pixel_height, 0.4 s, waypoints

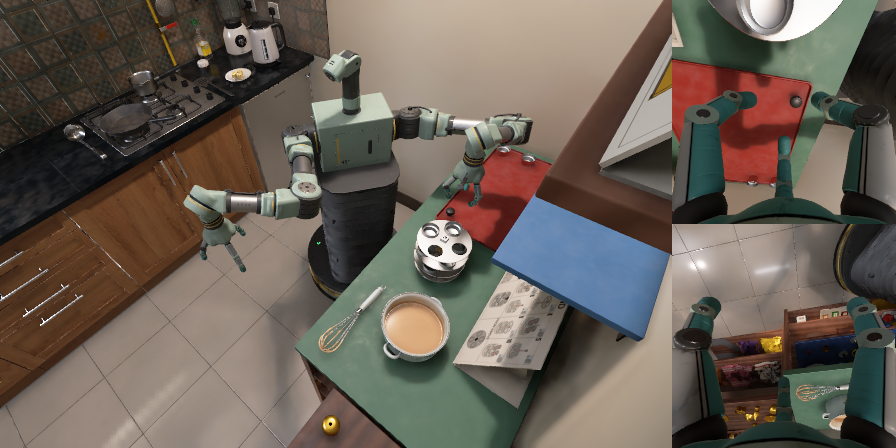R -396 881 625, 0 100 0, 99 0 17, 142, tips 0 -82 147, 71 41 147, -71 41 147. L 378 872 822, 0 100 0, -100 0 3, 69, tips 0 43 146, 37 -21 146, -37 -21 146. Base. Camera 1069, -5 77 63, 100 6 0

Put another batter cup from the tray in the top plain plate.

R229251188500500500500 L488175169501468500501t500500500i500500500m500500500 B500500500
